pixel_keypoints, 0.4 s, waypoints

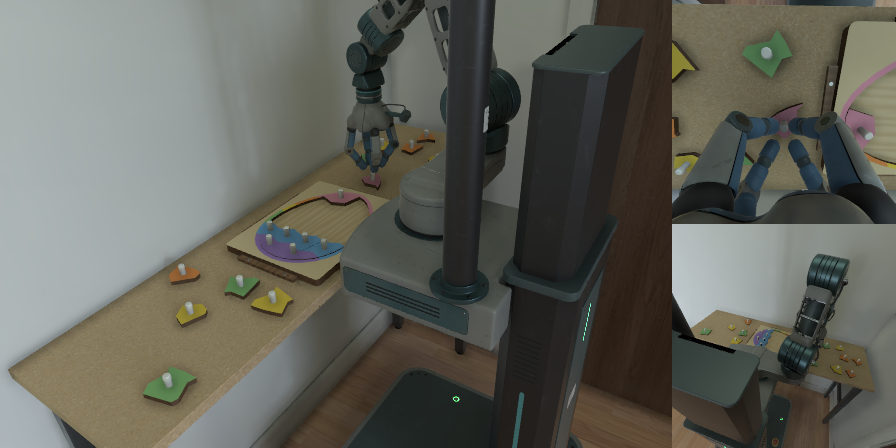R 89 -153 1377, 8 85 52, -98 15 -10, 24, tips 0 -22 157, 22 0 158, 0 22 157, -22 0 158. Base. Camera 1454, -8 -85 -52

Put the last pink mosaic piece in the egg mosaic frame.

R533348506545414507525417506t500500500i501500500m500500500r500500500 B500500500
